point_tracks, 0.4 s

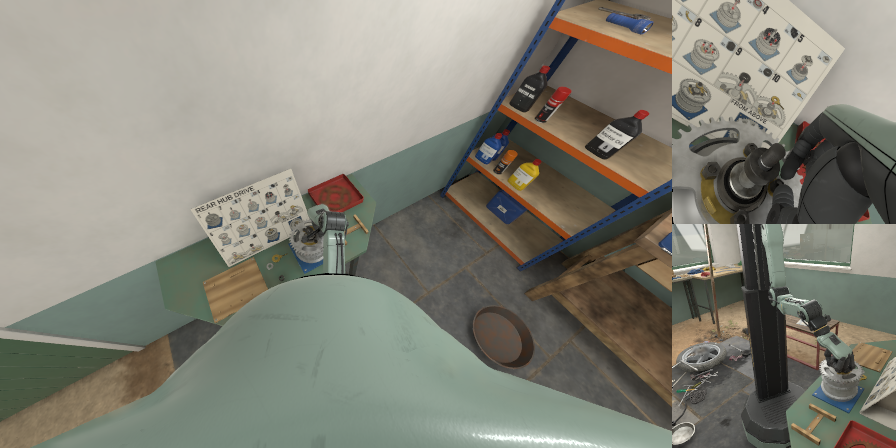R -76 20 983, -1 50 87, -40 -80 45, 1, tips 22 41 129, 24 70 131, 8 54 77, -13 50 68. Base. Head -3 58. Camera 992, 0 -53 -85
0: (314.8, 212.4, 0.878)
1: (317.7, 229.8, 0.978)
2: (315.8, 225.7, 0.987)
3: (0.022, 0.041, 0.129)
4: (0.024, 0.070, 0.131)
5: (0.008, 0.054, 0.077)
6: (-0.013, 0.050, 0.068)
base: (0.000, 0.000, 0.000)
head: (-0.055, 1.013)

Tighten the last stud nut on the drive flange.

0: (315.1, 211.6, 0.881)
1: (318.7, 229.0, 0.981)
2: (314.0, 225.8, 0.988)
3: (0.022, 0.039, 0.129)
4: (0.023, 0.074, 0.131)
5: (0.008, 0.052, 0.088)
6: (-0.013, 0.049, 0.077)
